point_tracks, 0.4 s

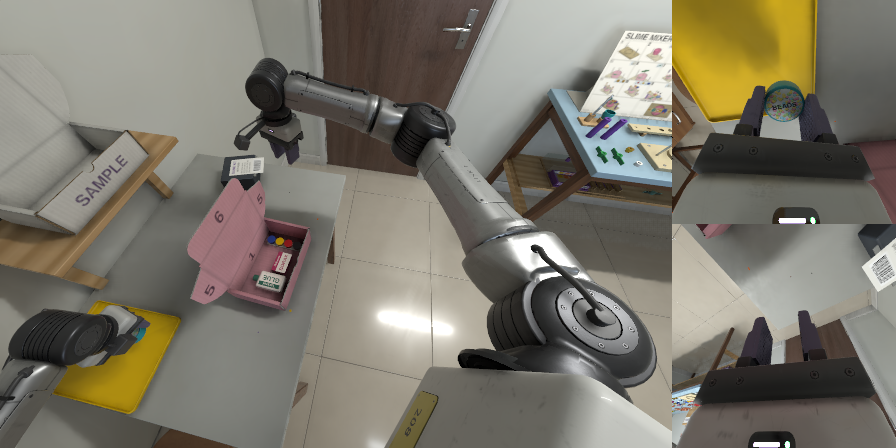R -132 -187 597, 2 52 85, -84 -45 30, 35. L -466 246 505, -21 40 89, 47 -76 46, 44. Base. Camera 640, 0 -52 -85
0: (274.3, 109.8, 0.494)
1: (293.7, 156.5, 0.588)
2: (277.8, 149.1, 0.605)
10: (87.7, 334.1, 0.398)
11: (140.7, 318.7, 0.520)
12: (115.5, 346.5, 0.490)
base: (0.000, 0.000, 0.000)

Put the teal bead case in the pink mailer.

0: (274.3, 109.8, 0.495)
1: (293.7, 156.5, 0.589)
2: (277.7, 149.1, 0.605)
10: (134.4, 341.5, 0.383)
11: (176.0, 325.1, 0.503)
12: (154.0, 353.9, 0.474)
